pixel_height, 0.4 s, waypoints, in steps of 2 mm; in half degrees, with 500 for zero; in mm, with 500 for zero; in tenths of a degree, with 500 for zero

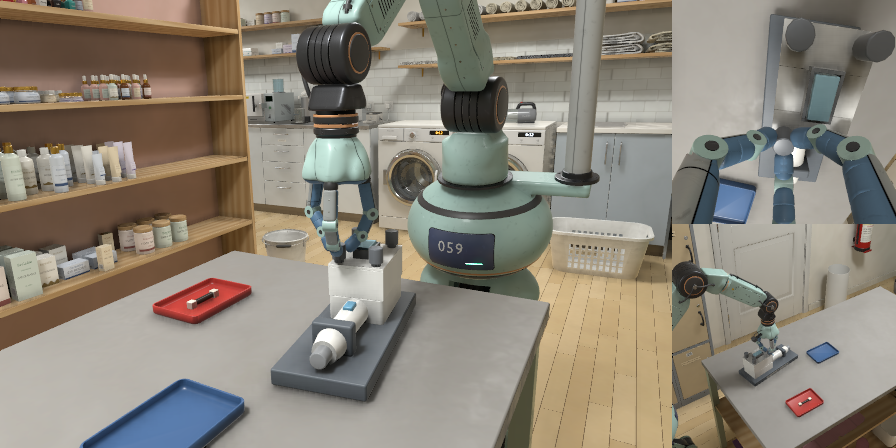R -2 211 685, 0 100 0, 74 0 -68, 14, tips 0 -16 146, 13 8 145, -13 7 145. Base. Camera 1145, -1 26 97, 100 3 0

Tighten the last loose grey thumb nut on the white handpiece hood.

R338242467499611500486t500513493i485491491m514492491 B500500500
